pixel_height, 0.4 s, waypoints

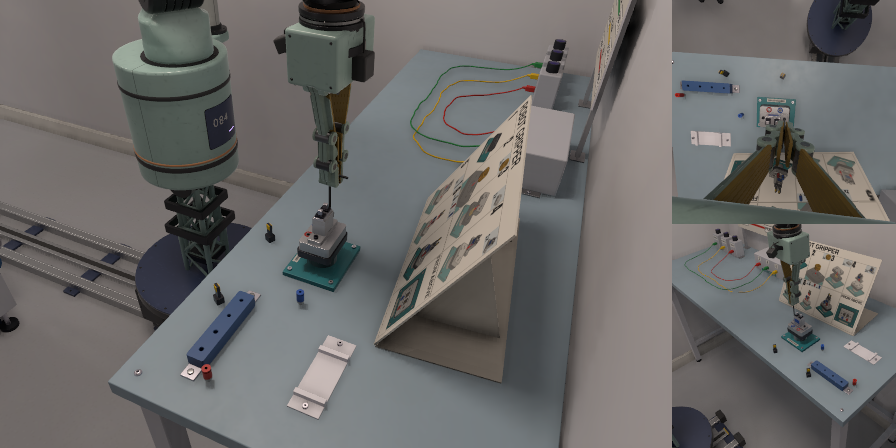R 2 449 719, 1 100 -1, 47 0 88, 3. Camera 629, 1 61 79, 100 -2 0

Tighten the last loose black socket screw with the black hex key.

R330171179500500500497
